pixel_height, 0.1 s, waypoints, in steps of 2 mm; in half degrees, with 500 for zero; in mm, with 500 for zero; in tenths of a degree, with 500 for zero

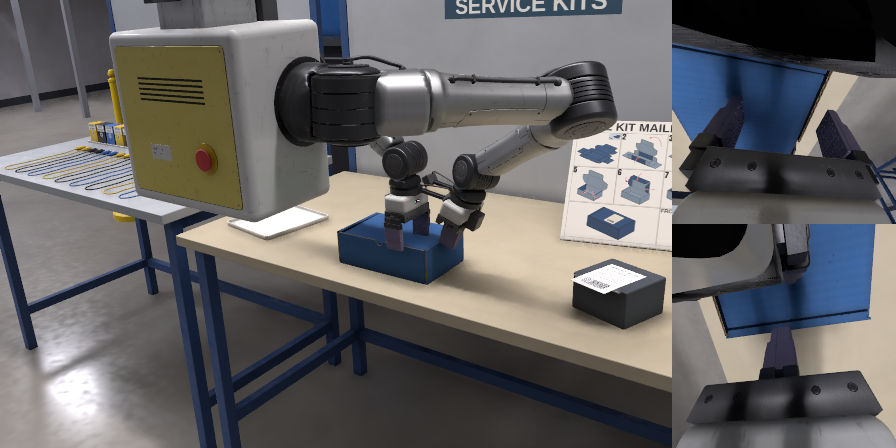R 207 531 1349, -29 92 24, 63 -1 78, 0. L 122 526 1374, 1 100 1, -64 1 -77, 91. Base. Camera 1416, -2 33 94, 100 7 0

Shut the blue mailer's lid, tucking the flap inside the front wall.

R447240443497501498501 L406232450500500500499 B500500500
